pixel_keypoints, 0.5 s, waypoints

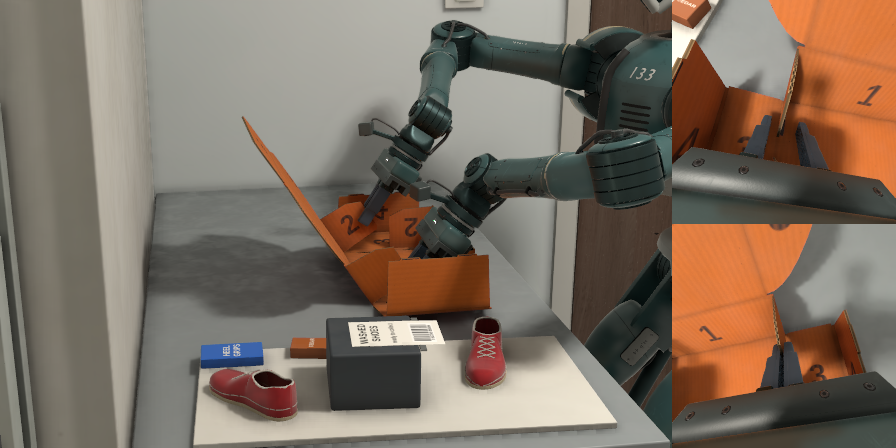R 52 -12 1839, -54 83 14, -18 -28 94, 3. L 106 93 1617, -61 78 16, -13 -30 94, 35. Base. Camera 600, -1 -96 -30

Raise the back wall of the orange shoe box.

R551433503542532510540527510 L615498501562579500571597500 B500500500
